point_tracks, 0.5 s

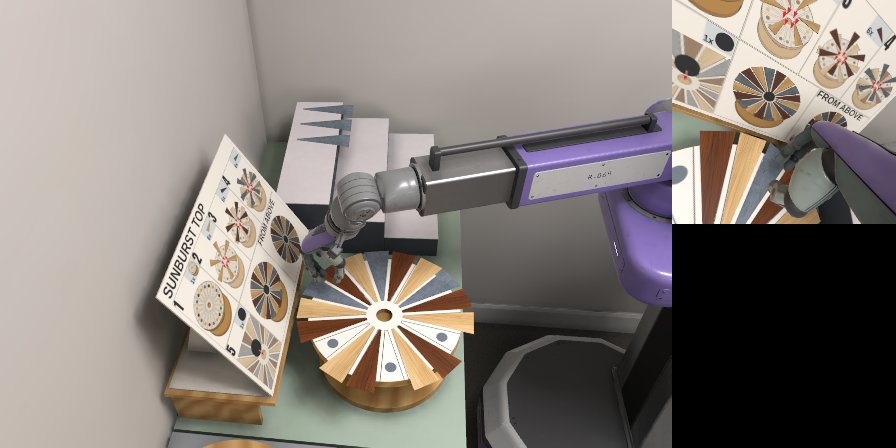R -15 102 1230, 24 77 60, -85 -13 51, 22, tips 15 30 121, 24 67 123, 6 66 122, -9 32 78, -19 32 71. Base. Camera 1109, -4 -72 -69
0: (310.9, 228.7, 1.159)
1: (336.2, 277.3, 1.220)
2: (318.1, 273.6, 1.241)
3: (0.015, 0.030, 0.121)
4: (0.024, 0.067, 0.123)
5: (0.006, 0.066, 0.122)
6: (-0.009, 0.032, 0.078)
7: (-0.019, 0.032, 0.071)
base: (0.000, 0.000, 0.000)

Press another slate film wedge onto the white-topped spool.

0: (337.1, 255.8, 1.161)
1: (371.4, 302.9, 1.206)
2: (353.5, 301.9, 1.232)
3: (0.015, 0.029, 0.122)
4: (0.024, 0.066, 0.123)
5: (0.006, 0.066, 0.123)
6: (-0.009, 0.031, 0.078)
7: (-0.018, 0.032, 0.070)
